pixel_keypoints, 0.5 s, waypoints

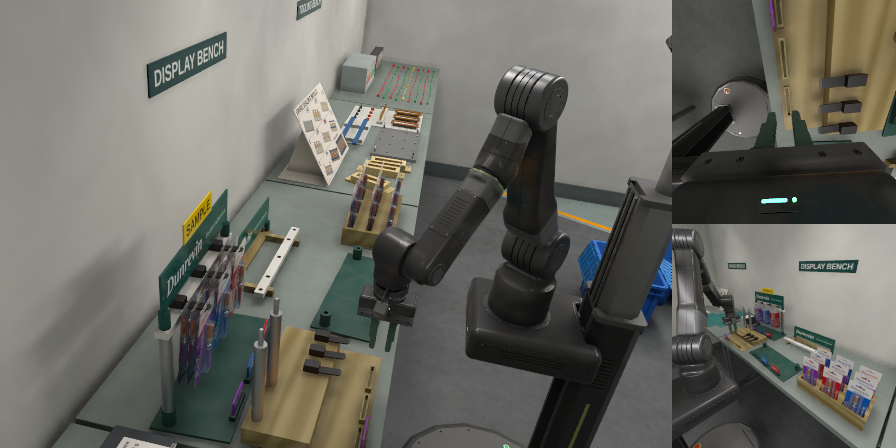R 92 246 1179, -10 88 47, -97 -19 14, 22. Base. Camera 880, 10 -88 -47

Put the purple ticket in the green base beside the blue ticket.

R541702390543779395521772395 B500500500
